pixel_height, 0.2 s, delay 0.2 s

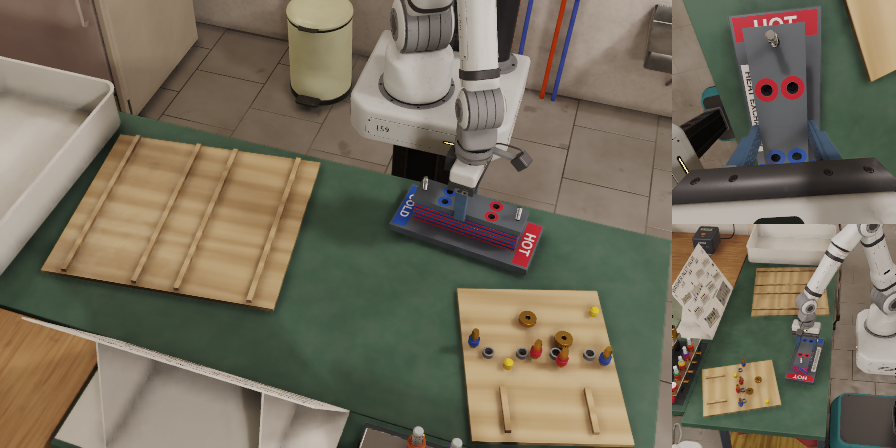R 239 1077 1048, 1 100 1, -43 1 -90, 58. Base. Camera 1156, 0 74 68, 100 0 0

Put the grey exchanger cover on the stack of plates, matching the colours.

R465201078499500501515 B500500500
